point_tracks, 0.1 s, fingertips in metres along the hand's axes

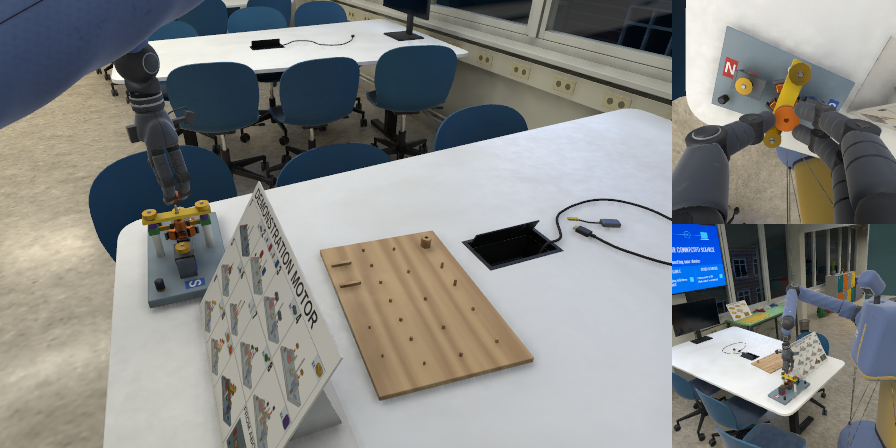R -350 -72 951, 3 84 54, 61 42 -68, 20, tips 0 -22 176, 15 21 177, -15 21 178. Base. Camera 650, -1 -83 -56
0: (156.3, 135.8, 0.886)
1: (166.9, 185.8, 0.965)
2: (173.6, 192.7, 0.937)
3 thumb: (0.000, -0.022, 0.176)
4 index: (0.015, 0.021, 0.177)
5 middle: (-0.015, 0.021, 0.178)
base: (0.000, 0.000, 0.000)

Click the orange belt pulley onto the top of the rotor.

0: (156.4, 137.3, 0.888)
1: (168.0, 188.3, 0.962)
2: (172.3, 192.7, 0.944)
3 thumb: (0.000, -0.011, 0.172)
4 index: (0.015, 0.014, 0.175)
5 middle: (-0.015, 0.012, 0.175)
